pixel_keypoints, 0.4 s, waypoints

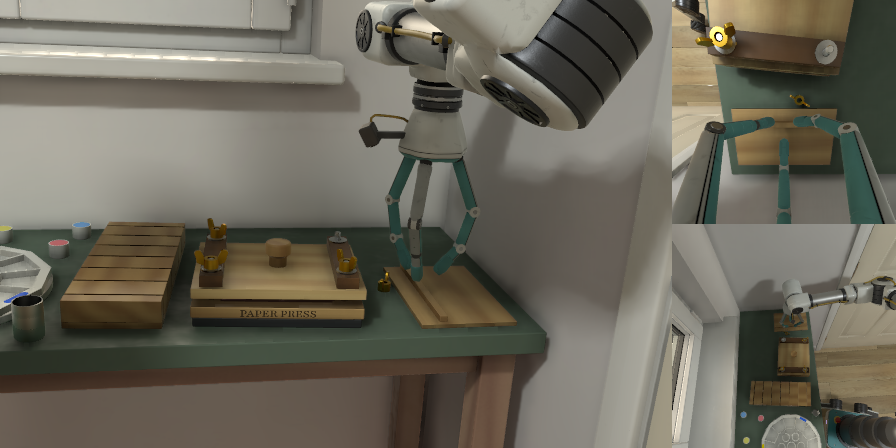R 110 54 967, -5 95 30, 33 -27 90, 33, tips 0 -23 199, 20 12 200, -19 11 199. Base. Camera 380, 5 -95 -30

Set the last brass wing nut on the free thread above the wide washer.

R591454508577596510586577506t500501500i498499500m501500500 B500500500
